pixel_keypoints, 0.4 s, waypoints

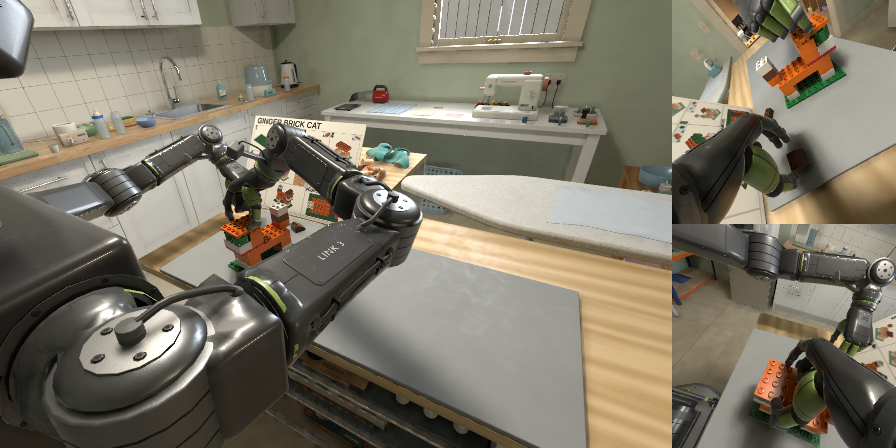R -216 1 730, -16 96 23, -75 -27 60, 35, tips 15 13 114, 16 80 115, 6 45 63, -10 43 56, -22 42 51. L -269 -46 960, 8 87 48, -85 -20 49, 46, tips 15 -16 124, 24 -77 125, 6 -77 125, -10 -40 66, -22 -39 59. Base. Camera 490, -6 -86 -51

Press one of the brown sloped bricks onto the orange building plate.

R409420504409503509399496497t500507499i500494499m500500500r500500500l500500501 L400418500401473500417479500t500500500i500500500m500500500r500500500l500500500 B500500500
